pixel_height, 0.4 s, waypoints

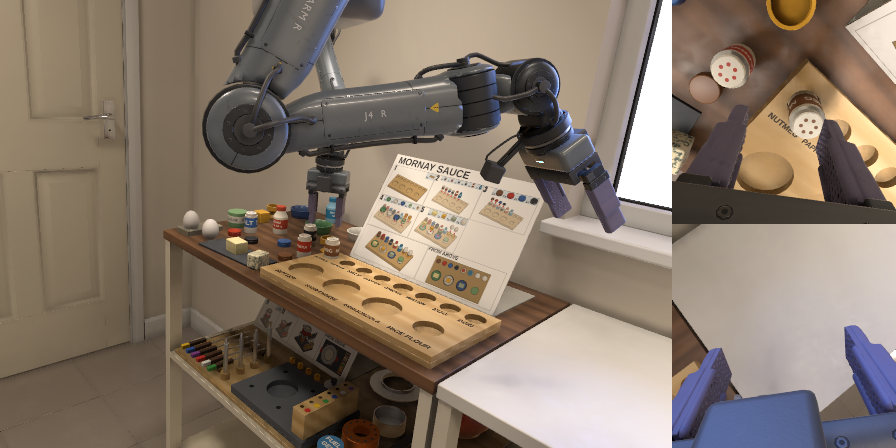R 370 158 717, 61 79 9, 25 -9 -96, 94. L 4 339 1218, 0 100 0, 97 -1 -25, 56. Base. Camera 453, 2 27 96, 100 -9 0

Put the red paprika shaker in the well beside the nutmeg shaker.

R584212294500500501500 L306221095500500500500 B500500500
